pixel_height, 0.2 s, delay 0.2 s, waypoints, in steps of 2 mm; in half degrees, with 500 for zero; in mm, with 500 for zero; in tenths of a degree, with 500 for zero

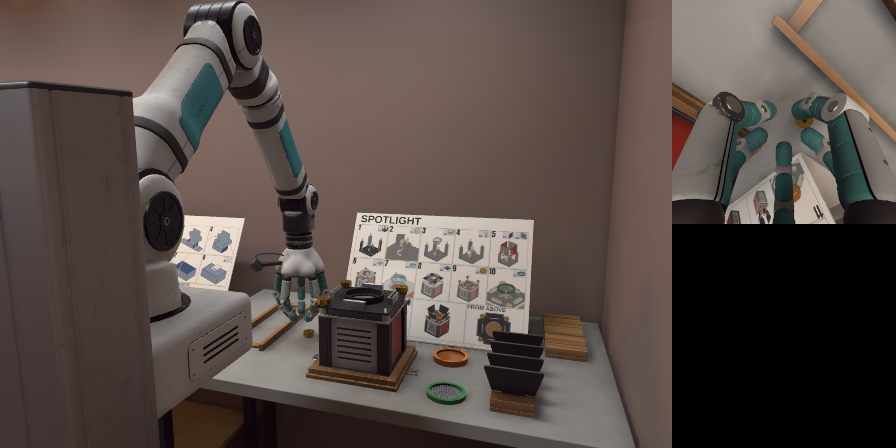R -83 389 1112, 0 100 0, 55 0 83, 36, tips 0 -26 147, 25 -8 146, 15 21 146, -15 21 147, -25 -8 147. Base. Camera 1262, 0 17 99, 100 1 0

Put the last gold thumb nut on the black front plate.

R307316424501463499501t500500500i500500501m500501500r500500499l500500500 B500501500
